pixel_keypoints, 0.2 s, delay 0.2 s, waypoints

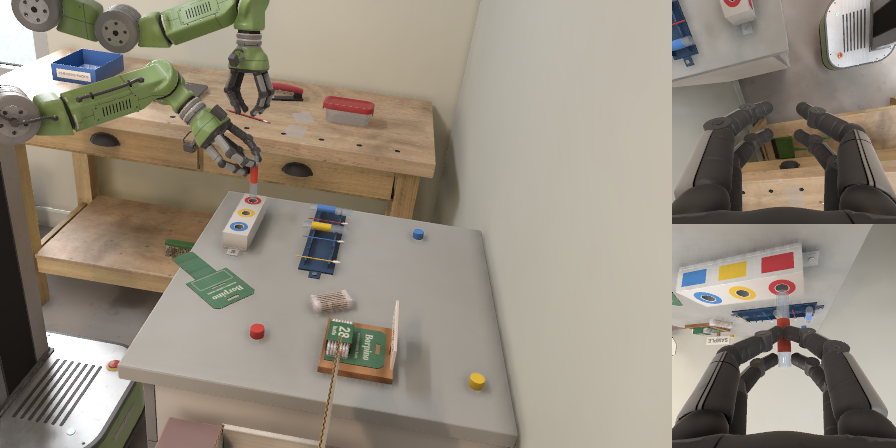R -191 -130 1295, 72 69 12, 30 -45 84, 0, tips 18 -7 146, 18 6 146, -18 15 146, -18 -14 147. L -213 -284 1454, -5 93 37, -94 -17 30, 25, tips 18 21 147, 18 -20 147, -18 -20 147, -18 20 147. Base. Camera 679, 11 -86 -50

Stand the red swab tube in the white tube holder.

R372368510410428510414423510t500502499i500497498m500494498r500506498 L413252500404325501422329499t500500500i500500500m500500500r500500500 B500500500
